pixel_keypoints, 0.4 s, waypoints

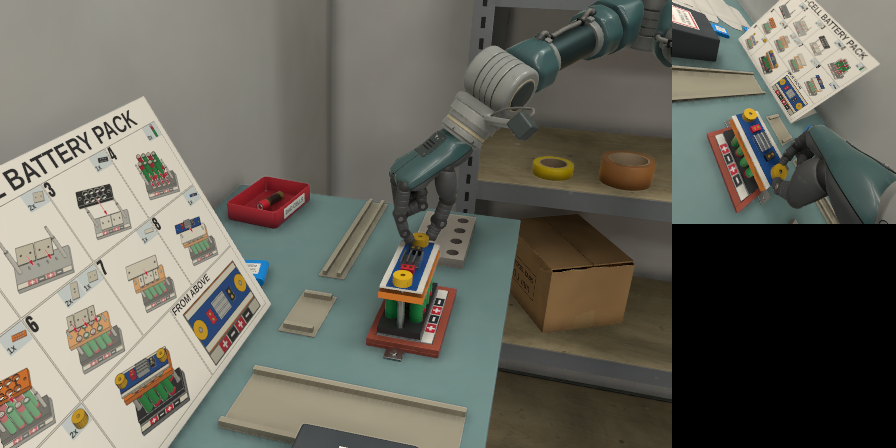R 113 13 922, 1 90 44, -97 11 -22, 8, tips 14 31 124, 16 62 125, 7 45 62, -10 43 56, -22 42 51. Base. Camera 517, 0 -90 -44

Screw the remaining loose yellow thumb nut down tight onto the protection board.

R586385499588515492575509508t504516495i502487496m500500500r500500500l500500500 B500500500
